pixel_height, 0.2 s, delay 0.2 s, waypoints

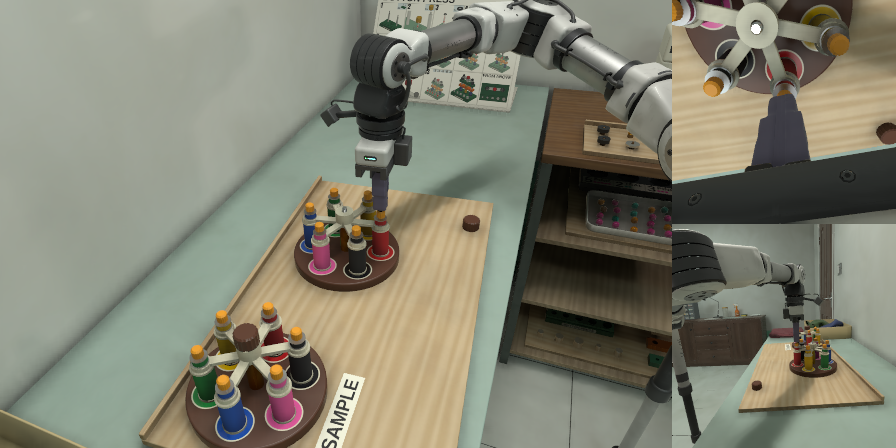R 50 444 676, 0 100 0, 32 0 95, 0. Base. Camera 576, -3 58 81, 100 5 0

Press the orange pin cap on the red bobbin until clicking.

R379208118500500501500 B500500500
